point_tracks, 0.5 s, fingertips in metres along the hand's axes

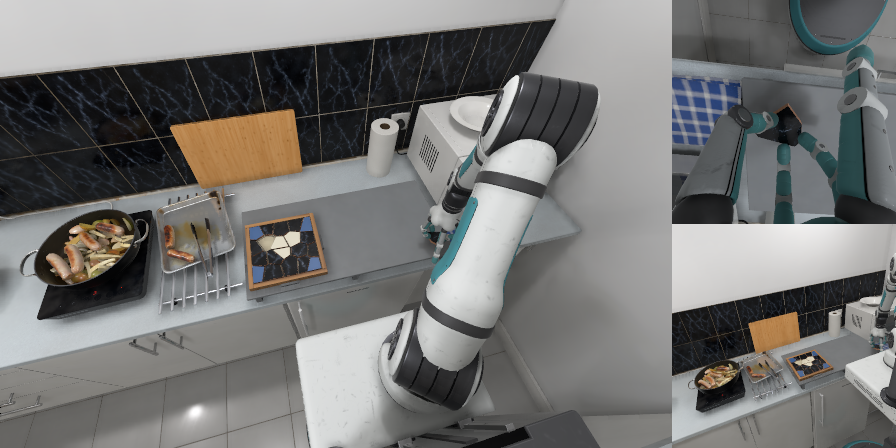R 343 36 943, 0 59 81, -83 -45 33, 35, tips 0 -25 146, 100 -32 140, 16 21 147, -15 20 147, -93 -30 143. Base. Camera 898, 0 -59 -81
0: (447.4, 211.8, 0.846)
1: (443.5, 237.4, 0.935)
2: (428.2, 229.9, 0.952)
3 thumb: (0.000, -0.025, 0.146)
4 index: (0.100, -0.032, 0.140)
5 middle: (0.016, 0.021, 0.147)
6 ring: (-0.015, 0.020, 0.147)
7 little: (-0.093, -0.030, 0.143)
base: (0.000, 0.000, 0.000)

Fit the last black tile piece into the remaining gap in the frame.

0: (405.5, 209.2, 0.835)
1: (402.0, 235.7, 0.922)
2: (394.2, 227.5, 0.942)
3 thumb: (0.000, -0.016, 0.143)
4 index: (0.095, -0.031, 0.143)
5 middle: (0.010, 0.013, 0.144)
6 ring: (-0.010, 0.014, 0.144)
7 little: (-0.089, -0.029, 0.145)
